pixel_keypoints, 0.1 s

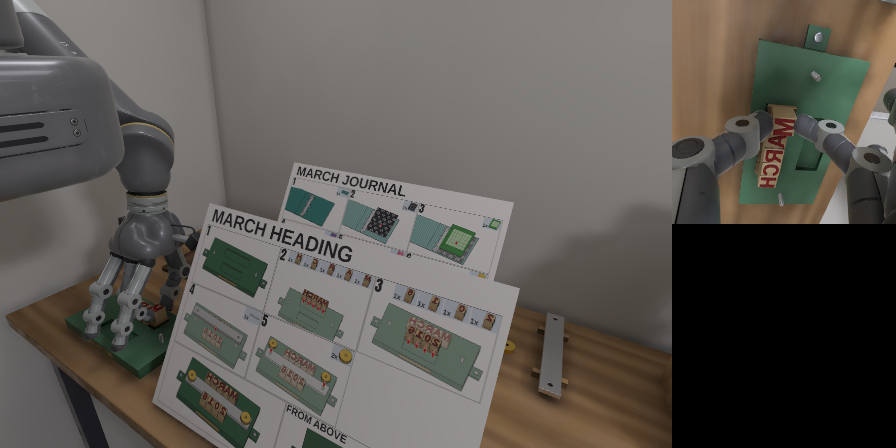R -317 143 643, -7 95 29, -38 24 -89, 17, tips 0 -22 176, 30 96 176, 0 19 178, -30 95 176. Base. Camera 1265, 2 -91 -42

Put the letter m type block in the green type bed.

R316525504326616493315623514t500510497i500500500m500486495r500500500 B500500500
